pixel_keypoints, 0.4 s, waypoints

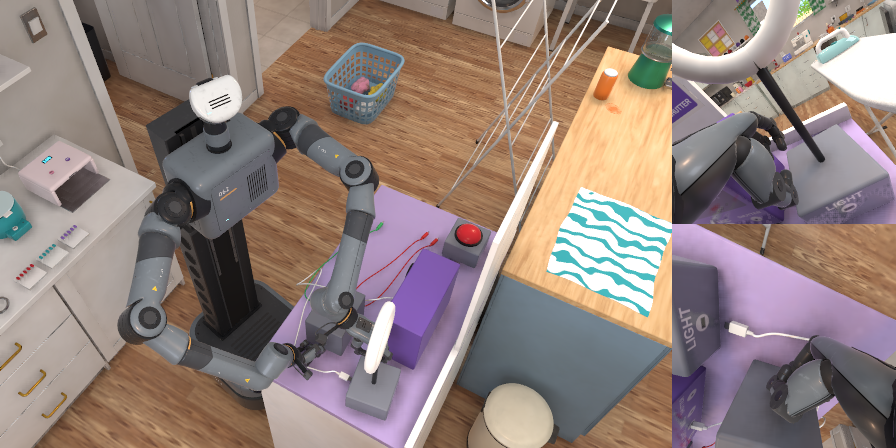R -43 349 1666, 67 -41 62, -24 67 71, 0, tips 35 48 86, 23 37 119, 6 44 75, -13 40 67. L 104 362 1562, 18 74 65, -94 -8 34, 16, tips 17 -24 107, 26 -68 109, 6 -44 75, -13 -40 67. Base. Camera 2421, 1 -63 -78

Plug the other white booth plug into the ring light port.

R454711506484674506482679506t494495495i501514506m500499501r500500500 L531656500t500500500i500500500m500500500r500499500 B500500500
